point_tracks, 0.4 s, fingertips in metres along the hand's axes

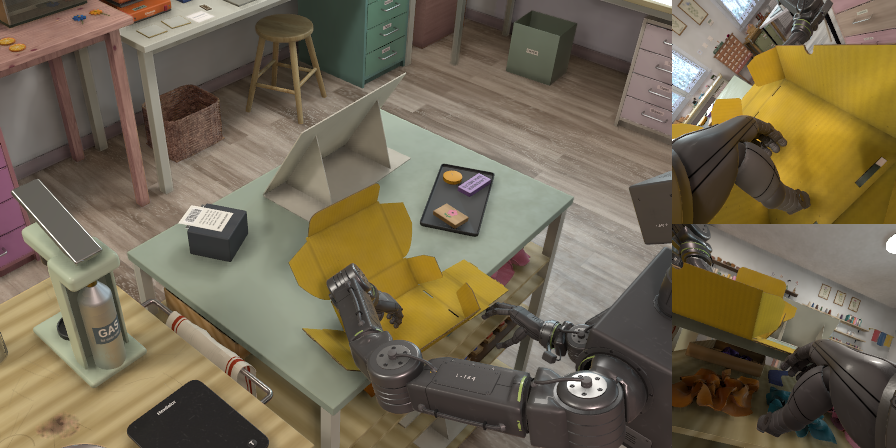R 363 245 1727, -70 40 59, -39 -91 15, 60, tips 13 3 105, 18 76 105, 3 76 105, -10 76 102, -23 78 91. L 101 231 1652, -6 76 65, -82 32 -46, 60, tips 13 -3 104, 18 -76 105, 3 -76 105, -10 -76 102, -23 -76 91. Base. Camera 2027, 1 -78 -62
0: (537.7, 312.2, 1.656)
1: (500.4, 345.6, 1.721)
2: (485.6, 313.4, 1.733)
3 thumb: (0.013, 0.003, 0.105)
4 index: (0.018, 0.076, 0.105)
5 middle: (0.003, 0.076, 0.105)
6 ring: (-0.010, 0.076, 0.102)
7 little: (-0.023, 0.078, 0.091)
10: (386.9, 289.9, 1.574)
11: (366.4, 335.4, 1.633)
12: (395.3, 321.3, 1.670)
13 thumb: (0.013, -0.003, 0.104)
14 index: (0.018, -0.076, 0.105)
15 middle: (0.003, -0.076, 0.105)
16 ring: (-0.010, -0.076, 0.102)
17 little: (-0.023, -0.076, 0.091)
base: (0.000, 0.000, 0.000)

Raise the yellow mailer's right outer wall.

0: (530.7, 298.3, 1.673)
1: (494.9, 335.0, 1.731)
2: (478.4, 303.7, 1.744)
3 thumb: (0.014, 0.003, 0.105)
10: (387.5, 292.9, 1.581)
11: (366.0, 338.4, 1.637)
12: (394.6, 325.1, 1.675)
14 index: (0.019, -0.074, 0.106)
15 middle: (0.004, -0.076, 0.105)
16 ring: (-0.010, -0.077, 0.102)
17 little: (-0.023, -0.077, 0.091)
